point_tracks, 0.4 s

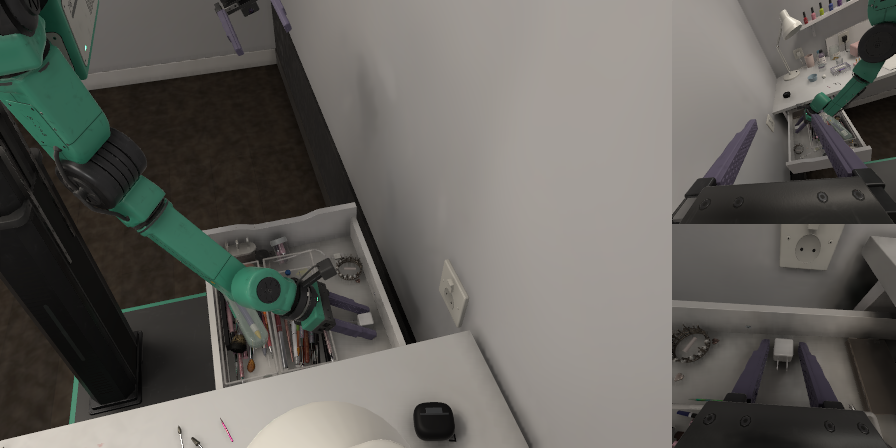R 53 177 947, 76 33 55, 20 70 -69, 42. L -127 -322 894, 37 83 -41, -90 43 5, 80. Camera 820, -2 -70 -72
0: (312.2, 304.5, 0.880)
1: (360.5, 306.9, 0.968)
2: (368.5, 335.2, 0.926)
10: (239.7, -11.1, 0.943)
11: (234.7, 47.6, 0.896)
12: (287.0, 21.2, 0.891)

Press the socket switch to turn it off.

0: (311.9, 299.0, 0.867)
1: (360.8, 301.9, 0.955)
2: (369.0, 330.4, 0.913)
10: (239.7, -11.1, 0.943)
11: (234.7, 47.6, 0.897)
12: (287.0, 21.2, 0.891)
